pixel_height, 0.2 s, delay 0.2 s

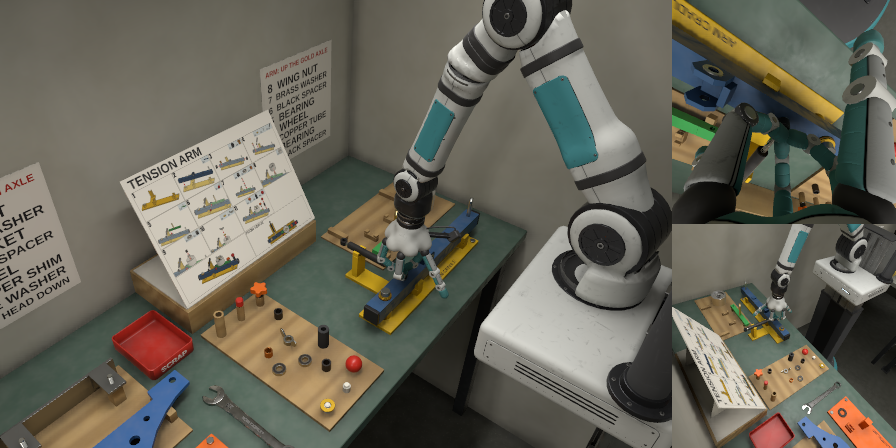R 171 872 949, 0 100 1, -86 0 -52, 0, tips 0 -5 128, 103 -33 137, 7 6 128, -7 5 128, -103 -34 137. Base. Camera 953, 1 61 79, 100 -2 0

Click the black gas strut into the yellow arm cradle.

R403272081500500499500t500501499i499500500m496499499r504499499l503501502 B500500500
